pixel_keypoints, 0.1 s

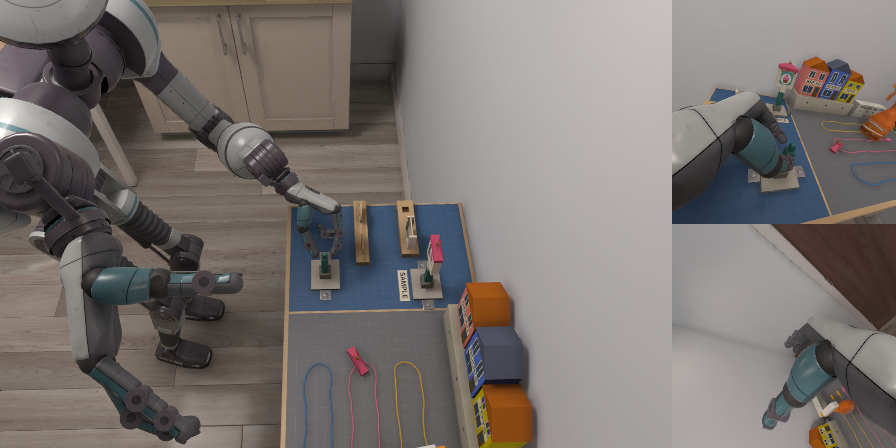R -129 125 522, 96 30 -2, -30 95 -13, 119, tips 21 -14 152, 30 130 154, 6 130 155. L -28 60 1295, 10 98 15, -99 11 -2, 13, tips 22 -35 153, 23 -81 155, 9 -55 92. Base. Camera 1220, 0 -55 -84

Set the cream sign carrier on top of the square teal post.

R250635500t500500500i500500500 L488445499489520499499518499t500499500i500500500m500501502 B500500500
